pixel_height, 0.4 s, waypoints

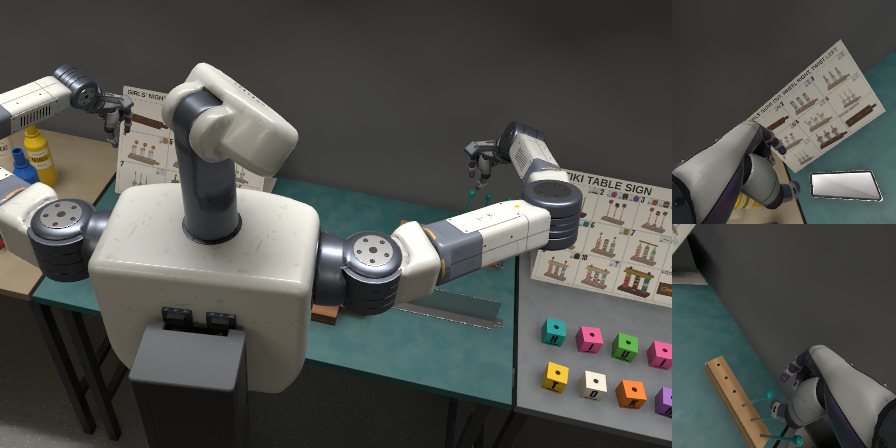R 411 1004 1177, -1 100 0, -21 0 98, 17, tips 15 24 124, 15 70 125, 6 43 74, -10 40 66, -21 39 59. L -438 968 1222, 0 100 0, -24 0 -97, 27, tips 15 -18 124, 15 -76 126, 7 -44 74, -10 -40 66, -21 -39 59. Base. Camera 1281, 5 71 70, 100 -7 0

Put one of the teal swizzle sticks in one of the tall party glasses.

R472191233500500499499t500499500i500500500m500500500r500500500l500500499 L120134313500500500499t500500500i500499500m500500499r500500500l500500500
